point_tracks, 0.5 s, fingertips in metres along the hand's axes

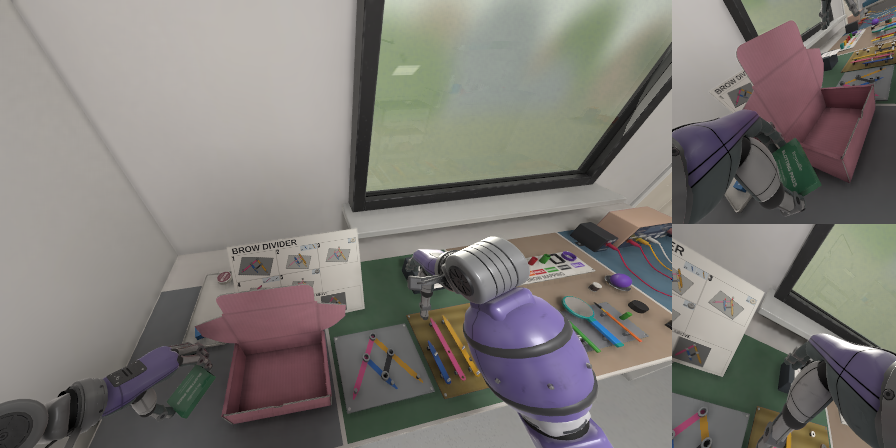R 180 142 494, 0 77 64, 3 -64 77, 96, tips 15 -12 123, 21 106 124, 4 106 125, -13 107 122. L -287 315 434, 20 72 66, -45 67 -59, 67, tips 16 -6 125, 21 -87 126, 4 -87 125, -13 -83 122. Base. Camera 635, 0 -77 -64
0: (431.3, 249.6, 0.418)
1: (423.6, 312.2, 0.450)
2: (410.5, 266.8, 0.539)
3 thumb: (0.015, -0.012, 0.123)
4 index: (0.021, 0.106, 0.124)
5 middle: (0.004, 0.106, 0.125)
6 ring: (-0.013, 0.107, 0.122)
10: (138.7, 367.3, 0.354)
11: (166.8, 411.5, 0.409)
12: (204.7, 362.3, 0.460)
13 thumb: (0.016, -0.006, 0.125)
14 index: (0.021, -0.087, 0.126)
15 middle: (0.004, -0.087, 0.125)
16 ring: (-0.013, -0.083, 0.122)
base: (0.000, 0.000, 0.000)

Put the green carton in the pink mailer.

10: (175.9, 365.6, 0.357)
11: (199.1, 398.7, 0.425)
12: (233.6, 368.2, 0.452)
13 thumb: (0.016, -0.017, 0.125)
14 index: (0.021, -0.081, 0.126)
15 middle: (0.004, -0.082, 0.125)
16 ring: (-0.013, -0.082, 0.122)
